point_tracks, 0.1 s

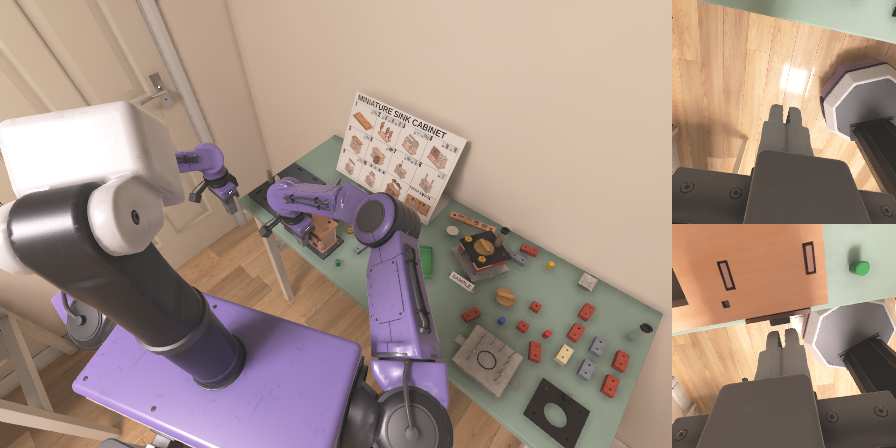R -98 49 981, 12 58 81, 72 51 -47, 5. L -333 -48 1050, 5 63 78, 72 52 -46, 5. Base. Camera 865, -5 -63 -78
0: (293.2, 215.4, 0.884)
1: (299.3, 237.2, 0.987)
2: (304.8, 241.7, 0.976)
10: (218.0, 180.7, 0.956)
11: (232.6, 210.0, 1.044)
12: (228.1, 206.2, 1.055)
base: (0.000, 0.000, 0.000)

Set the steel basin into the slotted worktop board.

0: (294.1, 214.8, 0.886)
1: (299.8, 236.4, 0.989)
2: (305.9, 241.3, 0.976)
10: (218.1, 180.7, 0.956)
11: (232.9, 210.2, 1.043)
12: (228.0, 205.9, 1.056)
